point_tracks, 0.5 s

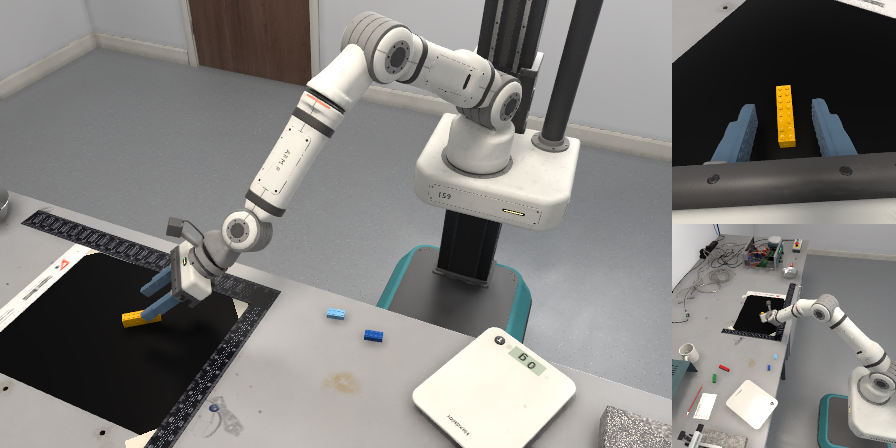R -328 136 1009, -80 56 21, -24 -63 74, 48. Camera 803, 0 -76 -65
0: (199.9, 263.4, 0.984)
1: (148.5, 314.9, 0.984)
2: (148.4, 286.7, 1.034)

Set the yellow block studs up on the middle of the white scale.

0: (189.5, 276.4, 0.999)
1: (139.0, 322.4, 1.007)
2: (139.1, 304.1, 1.040)
